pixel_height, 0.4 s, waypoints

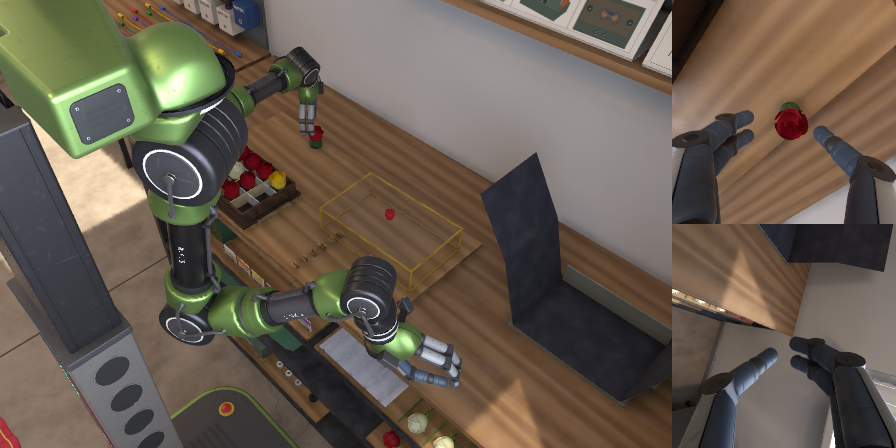R 155 917 547, 76 62 -20, 60 -79 -16, 13, tips 0 -15 146, 12 14 146, -12 14 147. L -104 1061 1467, -1 100 0, 14 0 99, 65, tips 0 42 146, 12 -41 147, -12 -41 146. Base. Camera 1164, -2 71 70, 100 3 0

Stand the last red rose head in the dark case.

R445376247499500500499t500500500i500500500m500499499 L313119101500501499501t500500500m500500501 B500500500
